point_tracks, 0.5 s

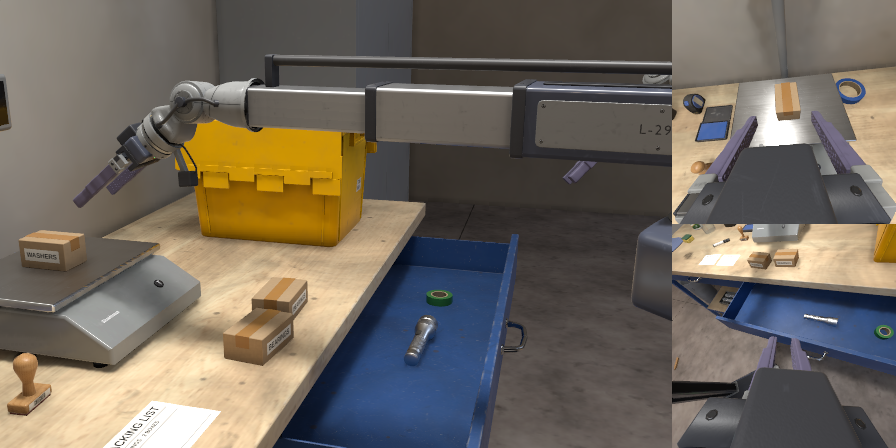R 432 -87 1332, -70 71 -1, -1 1 100, 20. L -385 -51 1190, -74 55 39, 29 -27 92, 80. Camera 673, -1 -96 -28
0: (618.6, 128.4, 1.333)
1: (576.2, 174.4, 1.311)
2: (568.9, 176.0, 1.352)
10: (144.9, 148.1, 1.142)
11: (115.4, 185.0, 1.236)
12: (79.1, 199.0, 1.144)

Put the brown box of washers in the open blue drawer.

0: (615.3, 159.9, 1.349)
1: (573.3, 205.9, 1.328)
2: (566.1, 206.5, 1.368)
10: (148.0, 184.4, 1.158)
11: (118.6, 217.9, 1.252)
12: (83.1, 234.4, 1.160)
